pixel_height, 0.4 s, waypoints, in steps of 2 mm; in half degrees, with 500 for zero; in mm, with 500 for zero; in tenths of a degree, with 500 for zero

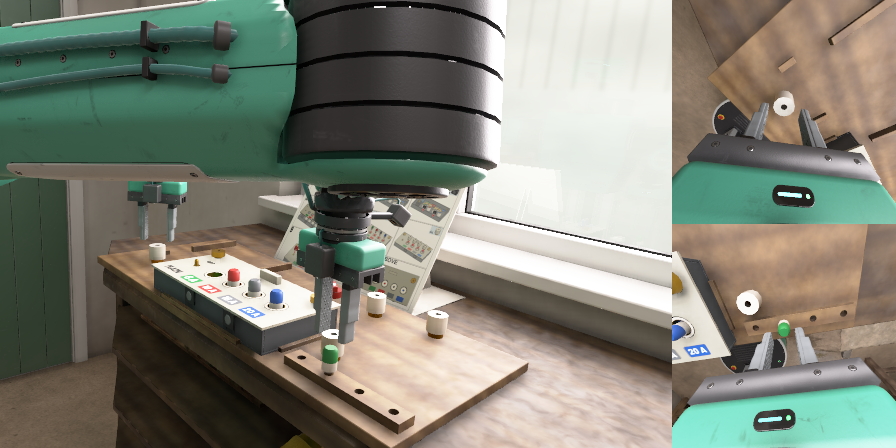R 18 269 617, 0 100 0, 70 0 -71, 33. L -364 285 1075, -1 100 -1, 100 1 -1, 45. Base. Camera 1145, 2 21 98, 100 -8 0

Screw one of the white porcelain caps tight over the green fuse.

R330351421500501500500 L156234430 B500500500
